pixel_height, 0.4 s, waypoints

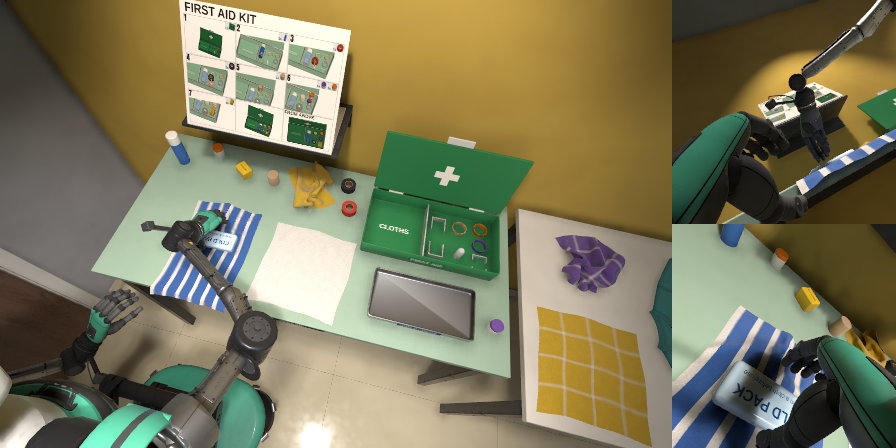R -352 964 491, 0 100 3, 21 -3 98, 79, tips 15 0 124, 21 93 125, 4 93 126, -12 94 122, -27 92 108. L -539 1007 269, 64 25 72, -17 97 -19, 57, tips 15 -11 125, 21 -82 126, 4 -83 125, -13 -83 122, -28 -86 109. Base. Camera 1019, 5 87 48, 100 -5 0

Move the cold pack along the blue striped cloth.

R212236022500499500501t500500500i500500500m500500500r500500500l500503499 L134304012500500500501t500501500i500500500r500500500
